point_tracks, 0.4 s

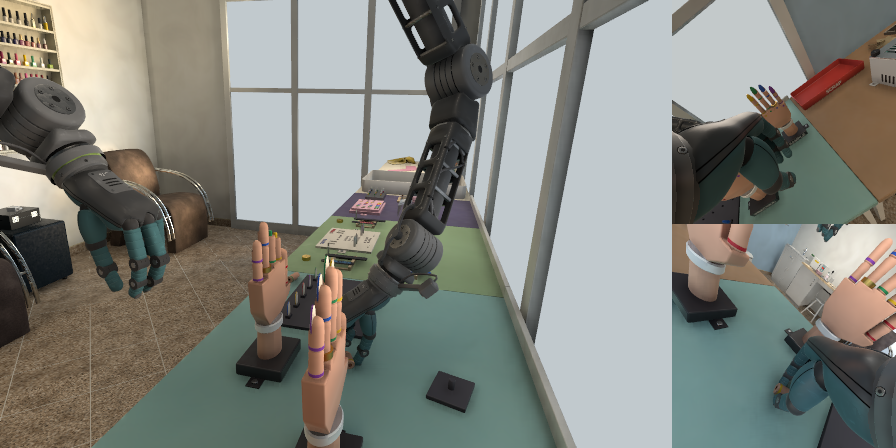R 22 231 673, -3 96 28, -99 2 -16, 5, tips 15 32 125, 15 61 126, 6 43 74, -10 40 66. L -254 71 478, 3 97 25, -96 -5 28, 21, tips 15 -29 124, 24 -65 126, 6 -65 125, -10 -40 66. Camera 425, 2 -96 -28
0: (350.6, 294.0, 0.640)
1: (355.0, 357.2, 0.675)
2: (340.8, 358.2, 0.672)
3: (0.015, 0.032, 0.125)
4: (0.015, 0.061, 0.126)
5: (0.006, 0.043, 0.074)
6: (-0.010, 0.040, 0.066)
10: (109.8, 183.2, 0.448)
11: (112.8, 279.8, 0.484)
12: (140.3, 282.8, 0.473)
13: (0.015, -0.029, 0.124)
14: (0.024, -0.065, 0.126)
15: (0.006, -0.065, 0.125)
16: (-0.010, -0.040, 0.066)

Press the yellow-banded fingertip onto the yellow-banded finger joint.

0: (345.3, 247.2, 0.605)
1: (348.9, 316.5, 0.640)
2: (336.8, 317.2, 0.637)
3: (0.016, 0.039, 0.122)
4: (0.017, 0.055, 0.124)
5: (0.006, 0.043, 0.071)
6: (-0.010, 0.041, 0.063)
10: (149.1, 175.2, 0.521)
11: (139.1, 264.9, 0.531)
12: (170.4, 264.1, 0.532)
13: (0.015, -0.028, 0.124)
16: (-0.010, -0.041, 0.065)
